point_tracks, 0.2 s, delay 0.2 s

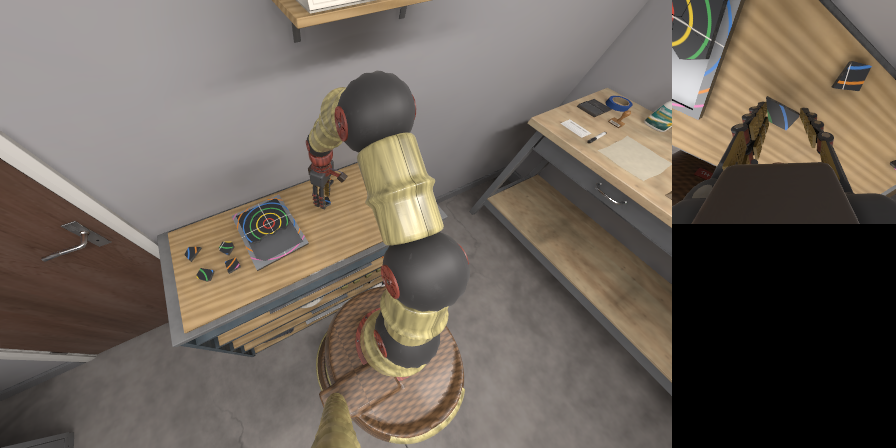R -49 -104 979, 0 51 86, 42 -78 46, 53. Base. Camera 870, 0 -51 -86
0: (321.4, 176.9, 0.876)
1: (318.6, 203.8, 0.962)
2: (326.8, 190.4, 0.996)
base: (0.000, 0.000, 0.000)

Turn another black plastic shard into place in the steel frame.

0: (310.0, 184.6, 0.858)
1: (304.9, 208.0, 0.952)
2: (320.1, 200.8, 0.970)
